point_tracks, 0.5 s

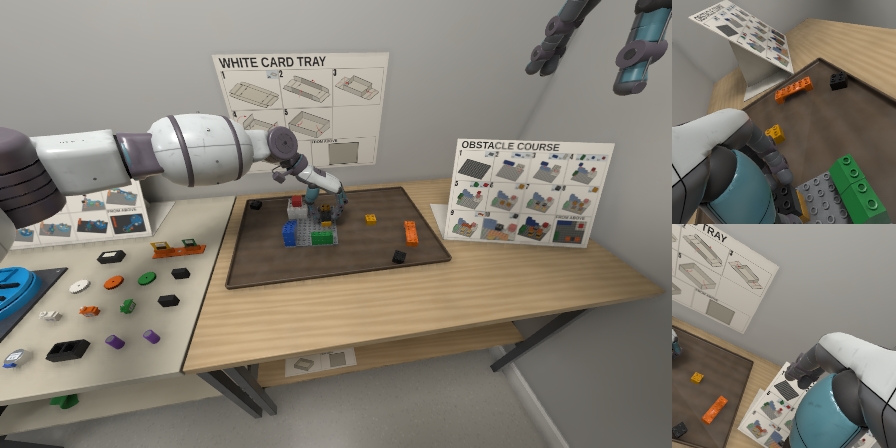R 310 -199 285, 0 75 66, 3 -66 75, 119, tips 21 -14 152, 30 130 154, 6 130 155. L -29 -33 716, 2 75 66, -99 11 -10, 36, tips 21 -27 153, 30 -83 155, 6 -85 154. Base. Head 2 41. Camera 506, 0 -75 -66
0: (671.5, -91.6, 0.206)
1: (630.6, 75.4, 0.233)
2: (542.0, 60.3, 0.338)
3: (0.021, -0.014, 0.152)
4: (0.030, 0.130, 0.154)
5: (0.006, 0.130, 0.155)
10: (324.0, 179.6, 0.638)
11: (317.1, 213.6, 0.714)
12: (334.5, 211.8, 0.719)
13: (0.021, -0.027, 0.153)
14: (0.030, -0.083, 0.155)
15: (0.006, -0.085, 0.154)
base: (0.000, 0.000, 0.000)
head: (0.032, 0.720)

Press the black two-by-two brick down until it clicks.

0: (671.4, -91.3, 0.206)
1: (630.6, 75.5, 0.233)
2: (542.0, 60.4, 0.338)
10: (327.8, 169.3, 0.621)
11: (321.0, 205.5, 0.698)
12: (341.0, 202.7, 0.703)
13: (0.021, -0.026, 0.153)
14: (0.030, -0.090, 0.155)
15: (0.006, -0.090, 0.154)
